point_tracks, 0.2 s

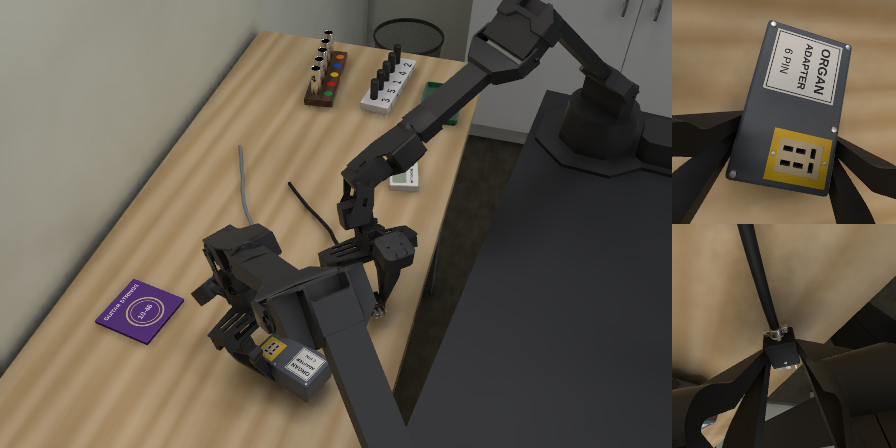R 61 120 1169, 14 91 40, 90 -28 33, 24. L -80 199 1098, 35 84 40, -60 53 -59, 60. Camera 929, 0 -73 -69
0: (364.7, 230.5, 1.121)
1: (361.5, 304.8, 1.161)
2: (386.6, 295.9, 1.176)
10: (247.8, 293.0, 1.050)
11: (262.6, 377.2, 1.075)
12: (297.7, 342.1, 1.122)

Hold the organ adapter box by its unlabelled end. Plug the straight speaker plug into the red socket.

0: (364.5, 221.7, 1.113)
1: (364.7, 295.8, 1.155)
2: (384.2, 288.8, 1.166)
10: (248.4, 286.1, 1.044)
11: (263.2, 368.9, 1.072)
12: (293.8, 339.0, 1.115)
